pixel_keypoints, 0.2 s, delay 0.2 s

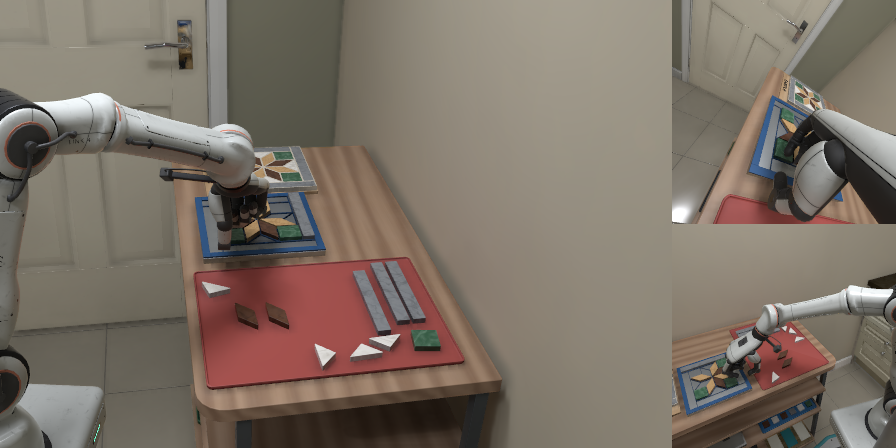R -220 29 1595, -6 85 52, 1 -52 86, 17, tips 24 39 155, 24 94 157, 9 61 105, -14 56 92, -31 57 83. Base. Camera 891, 6 -86 -50

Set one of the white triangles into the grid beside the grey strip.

R381476452380563452386548453t500500500i500500500m500500500r500500501l501499502
